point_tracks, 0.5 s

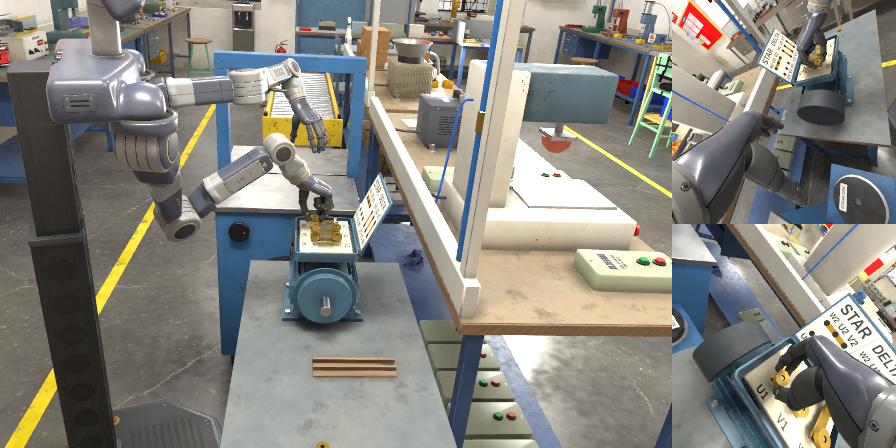R -60 -21 1556, -6 90 42, 88 -15 46, 18, tips 14 30 124, 24 63 125, 6 64 125, -10 40 59, -21 40 53. L -102 -253 1811, -5 90 42, -67 -35 66, 96, tips 15 12 123, 21 -106 124, 4 -106 125, -13 -107 122, -28 -104 102. Base. Camera 1631, 5 -91 -42
0: (314.9, 173.8, 1.505)
1: (306.7, 216.2, 1.548)
2: (319.2, 214.1, 1.565)
3: (0.014, 0.030, 0.124)
4: (0.024, 0.063, 0.125)
5: (0.006, 0.064, 0.125)
6: (-0.010, 0.040, 0.059)
7: (-0.021, 0.040, 0.053)
10: (304.1, 106.1, 1.760)
11: (291.7, 139.0, 1.849)
12: (314.7, 148.3, 1.773)
13: (0.015, 0.012, 0.123)
14: (0.021, -0.106, 0.124)
15: (0.004, -0.106, 0.125)
16: (-0.013, -0.107, 0.122)
17: (-0.028, -0.104, 0.102)
base: (0.000, 0.000, 0.000)

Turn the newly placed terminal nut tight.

0: (315.0, 173.6, 1.506)
1: (309.1, 214.5, 1.558)
2: (317.1, 215.4, 1.556)
3: (0.018, 0.049, 0.118)
4: (0.022, 0.053, 0.122)
5: (0.006, 0.053, 0.120)
6: (-0.010, 0.041, 0.057)
7: (-0.021, 0.041, 0.051)
10: (304.1, 106.2, 1.760)
11: (291.7, 139.0, 1.849)
12: (314.7, 148.3, 1.773)
